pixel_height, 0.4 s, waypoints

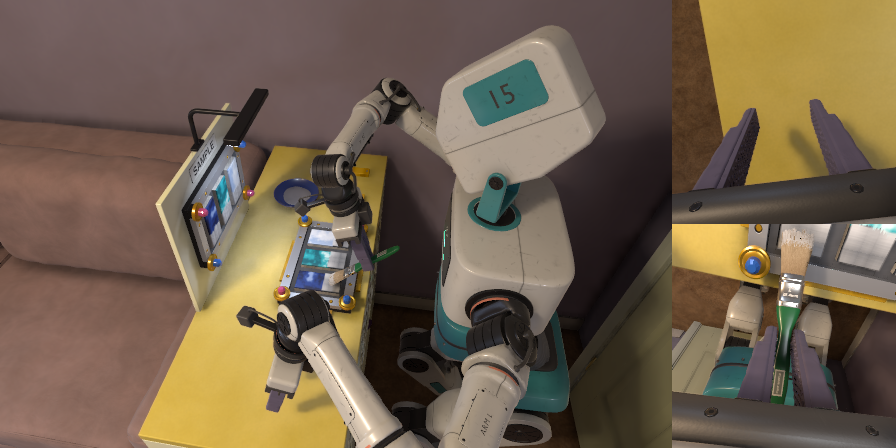R 69 761 668, 31 95 -5, 11 2 99, 16. L -111 802 389, -24 97 4, 17 0 99, 56. Base. Camera 884, 0 69 72, 100 0 0

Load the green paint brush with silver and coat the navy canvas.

R365263121499500500484 L277387083500500500500 B500500500
